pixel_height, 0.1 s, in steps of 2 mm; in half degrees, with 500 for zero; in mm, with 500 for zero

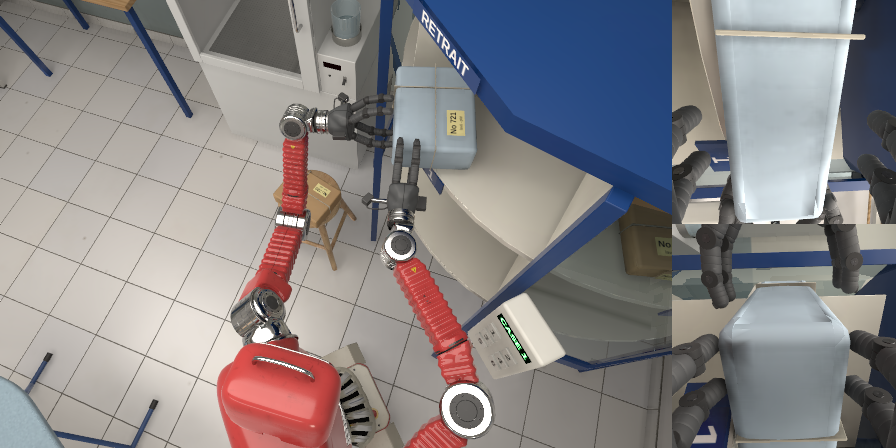R 114 881 555, 14 0 99, 0 -100 0, 88, tips 18 -52 147, 18 52 147, -18 52 146, -18 -52 147. L 78 881 654, 99 -9 -12, -9 -100 1, 116, tips 18 66 147, 18 -66 147, -18 -64 147, -18 66 147. Camera 2206, -5 91 40, 100 6 0

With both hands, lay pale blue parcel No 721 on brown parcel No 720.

R403159662500500500493t500504500i500492500m500490500r500509500 L396123662500501500496t500498500i500503499m500504499r500497499
